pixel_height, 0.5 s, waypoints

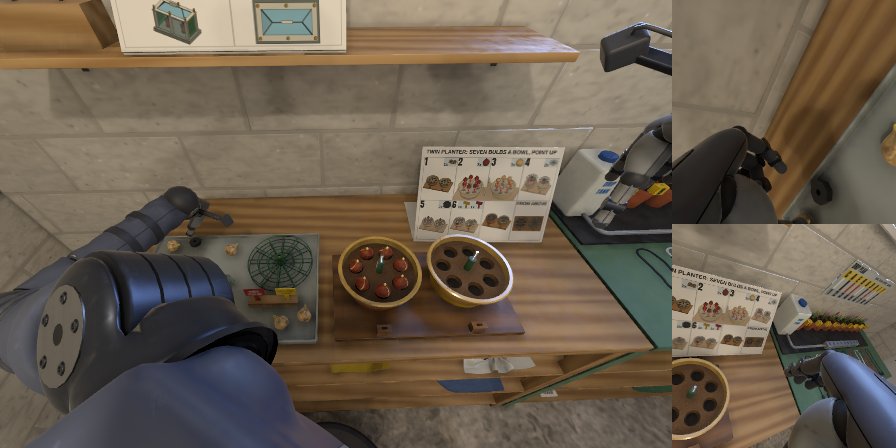R 364 235 269, 0 100 0, 68 0 73, 96, tips 15 -12 123, 21 106 124, 4 106 125, -13 107 122, -28 104 102. L -418 593 535, -46 89 -4, -3 -6 -100, 31, tips 15 -15 124, 15 -78 125, 6 -44 74, -10 -40 66, -22 -39 59. Base. Head 43 47. Camera 698, 0 73 68, 100 0 0

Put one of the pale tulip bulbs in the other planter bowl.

R611194462 L168237061510517528501t500500500i500500500m500500500r500500500l500500500
